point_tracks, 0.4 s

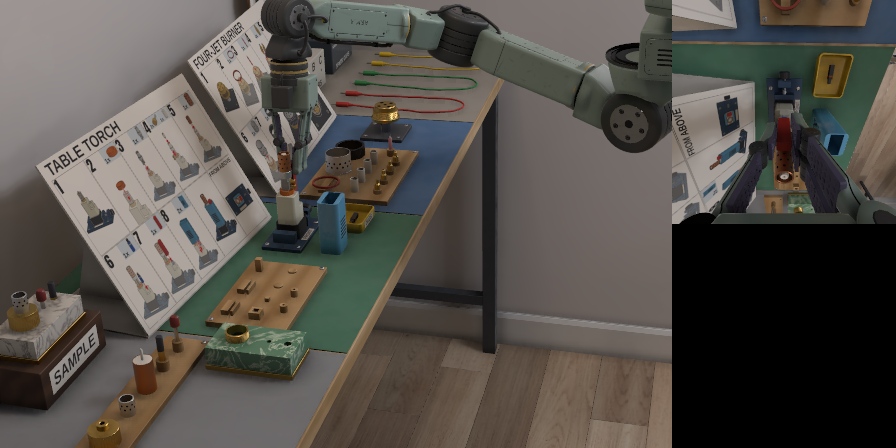R -77 -107 1914, 1 96 29, 95 8 -29, 17. Base. Camera 877, -6 -90 -44
0: (288.6, 90.6, 1.880)
1: (280.1, 159.6, 1.920)
2: (300.4, 160.9, 1.909)
base: (0.000, 0.000, 0.000)

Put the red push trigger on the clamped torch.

0: (288.9, 92.8, 1.881)
1: (284.9, 162.0, 1.919)
2: (295.9, 162.7, 1.913)
